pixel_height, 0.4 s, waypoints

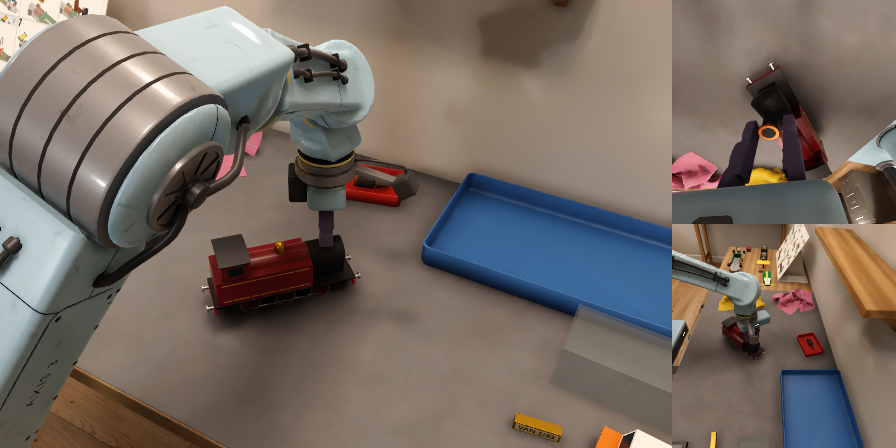R -3 462 570, 1 100 0, 4 0 -100, 28. Base. Camera 563, 1 62 79, 100 -2 0

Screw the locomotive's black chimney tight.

R326231101500500500497 B500500500
